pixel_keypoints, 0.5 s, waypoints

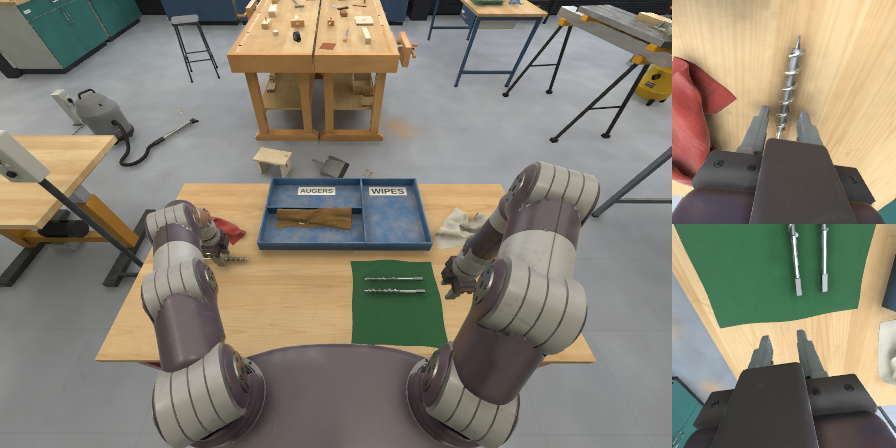R 345 199 809, 0 61 79, -1 -79 61, 36. L -418 124 980, 1 62 79, -1 79 -62, 42. Base. Head 0 52. Camera 1672, 0 -61 -79

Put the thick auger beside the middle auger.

R626568500613609500608583500 L376523505387553518388546493
